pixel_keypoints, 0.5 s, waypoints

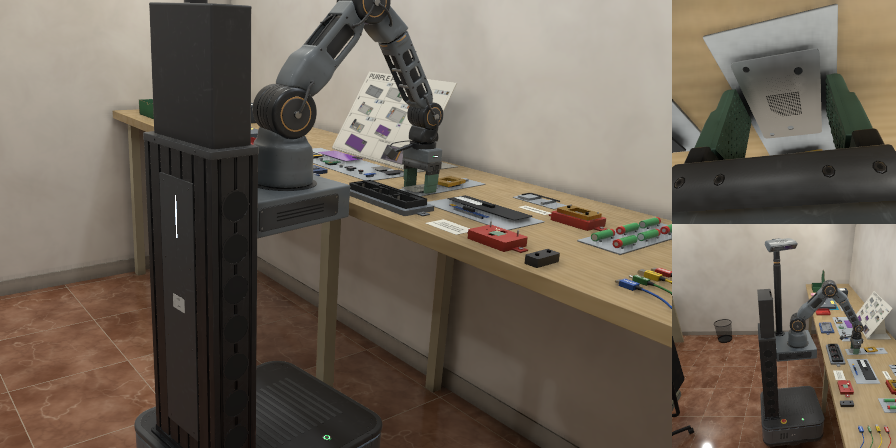R 225 -103 1748, -3 96 29, -60 -25 75, 65. Base. Camera 422, 4 -96 -29

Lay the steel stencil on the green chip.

R586375500593445502573436499 B500500500
